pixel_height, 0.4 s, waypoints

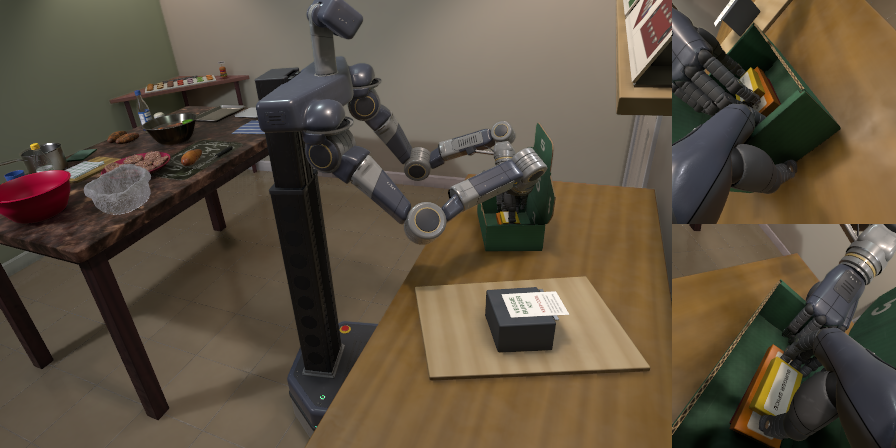R 427 697 1206, 0 100 0, 15 0 99, 62, tips 15 5 124, 21 83 125, 4 83 125, -12 82 122, -27 80 109. L 447 735 1335, 4 100 -5, 21 4 98, 6, tips 16 -41 124, 21 -62 125, 4 -61 125, -13 -62 121, -28 -63 109. Base. Camera 752, -5 48 87, 99 11 0

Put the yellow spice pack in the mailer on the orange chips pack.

R508216054500502500502t500498500i500501500m500501501r500502500l500502500 L500210004501500500494t503480492i500508498m500506498r501502500l500500500 B500501500
